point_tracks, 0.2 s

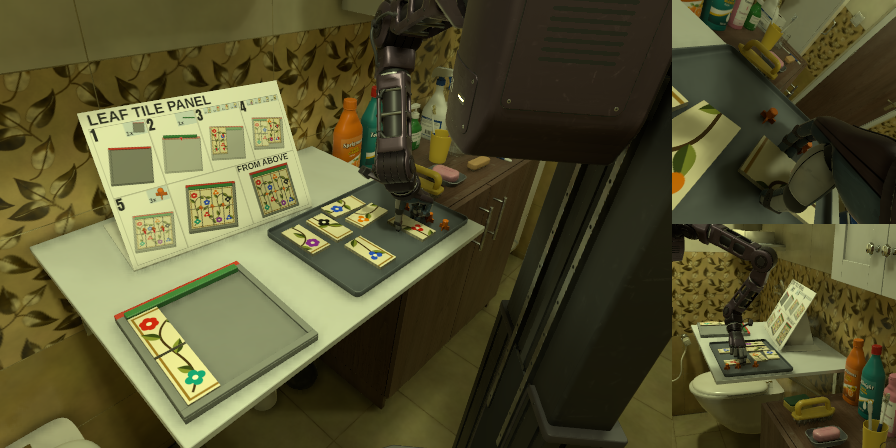R 162 -5 1042, -5 83 55, 70 -37 62, 46, tips 13 10 104, 20 68 105, 6 68 105, -9 34 52, -18 34 47. Base. Camera 577, 5 -83 -55
0: (414.1, 173.6, 0.975)
1: (397.4, 226.0, 1.021)
2: (414.7, 215.5, 1.062)
3: (0.013, 0.010, 0.104)
4: (0.020, 0.068, 0.105)
5: (0.006, 0.068, 0.105)
6: (-0.009, 0.034, 0.052)
7: (-0.018, 0.034, 0.047)
base: (0.000, 0.000, 0.000)

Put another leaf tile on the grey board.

0: (414.0, 173.8, 0.975)
1: (399.3, 225.0, 1.026)
2: (412.7, 216.9, 1.057)
3: (0.014, 0.026, 0.102)
4: (0.019, 0.058, 0.104)
5: (0.006, 0.061, 0.104)
6: (-0.009, 0.034, 0.050)
7: (-0.018, 0.033, 0.044)
